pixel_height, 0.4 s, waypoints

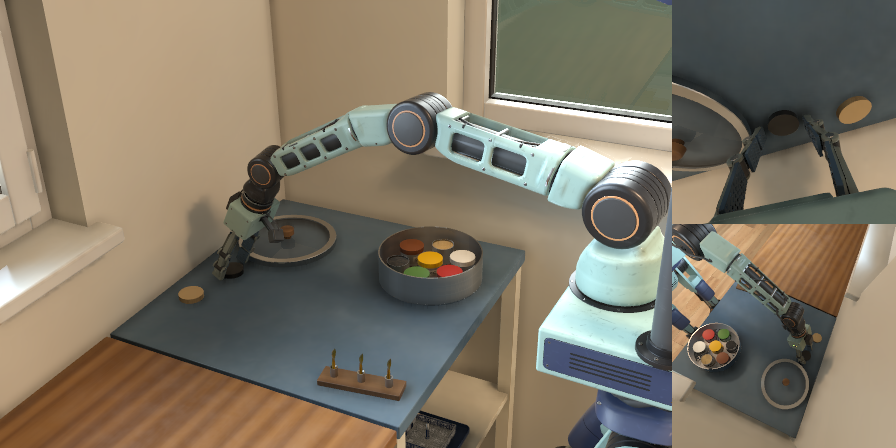R -266 964 1651, -37 89 26, -56 1 -83, 66. Base. Camera 990, -2 47 88, 100 5 0

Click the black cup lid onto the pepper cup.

R231261027500500500474
